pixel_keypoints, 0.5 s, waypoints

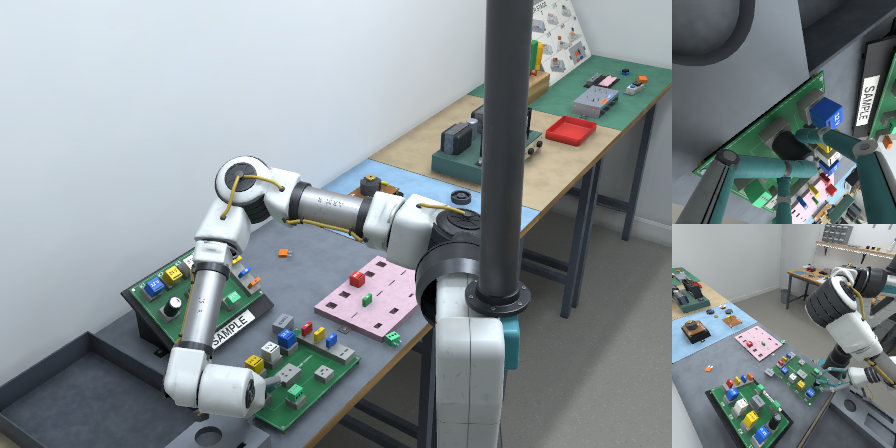R -153 334 1526, 7 23 97, 3 -97 23, 36, tips 0 31 180, 18 10 203, -19 11 203. Base. Camera 1118, -2 -86 -52

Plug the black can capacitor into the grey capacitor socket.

R411740497421756499421731495t500481512i486496497m514496497 B500500500
